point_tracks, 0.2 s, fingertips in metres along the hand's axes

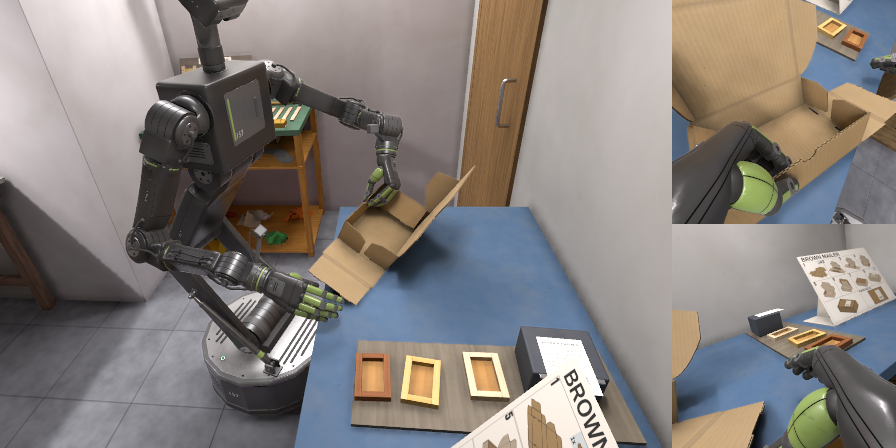R -23 161 951, 81 27 52, 48 19 -86, 96, tips 15 -12 123, 21 106 124, 4 106 125, -13 107 122, -28 104 103. L 96 -65 1180, -58 76 27, -65 -64 41, 0, tips 18 -40 124, 22 -53 126, 4 -49 124, -12 -45 120, -27 -50 110. Base. Camera 694, -6 -84 -54
0: (279.2, 282.4, 0.890)
1: (314.1, 284.6, 1.001)
2: (337.1, 301.5, 0.902)
3 thumb: (0.015, -0.012, 0.123)
4 index: (0.021, 0.106, 0.124)
5 middle: (0.004, 0.106, 0.125)
6 ring: (-0.013, 0.107, 0.122)
7 little: (-0.028, 0.104, 0.103)
10: (394.7, 166.8, 1.147)
11: (366.3, 198.2, 1.184)
12: (371.0, 202.5, 1.176)
13 thumb: (0.018, -0.040, 0.124)
14 index: (0.022, -0.053, 0.126)
15 middle: (0.004, -0.049, 0.124)
16 ring: (-0.012, -0.045, 0.120)
17 little: (-0.027, -0.050, 0.110)
base: (0.000, 0.000, 0.000)

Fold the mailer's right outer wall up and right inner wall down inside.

0: (287.0, 278.9, 0.896)
1: (318.6, 279.9, 1.011)
2: (344.3, 296.3, 0.915)
3 thumb: (0.016, -0.013, 0.123)
4 index: (0.021, 0.106, 0.125)
7 little: (-0.028, 0.105, 0.102)
10: (391.4, 168.1, 1.155)
11: (364.6, 200.4, 1.192)
12: (369.4, 204.5, 1.183)
13 thumb: (0.022, -0.077, 0.102)
14 index: (0.019, -0.030, 0.114)
15 middle: (0.005, -0.041, 0.119)
16 ring: (-0.011, -0.042, 0.119)
17 little: (-0.028, -0.049, 0.109)
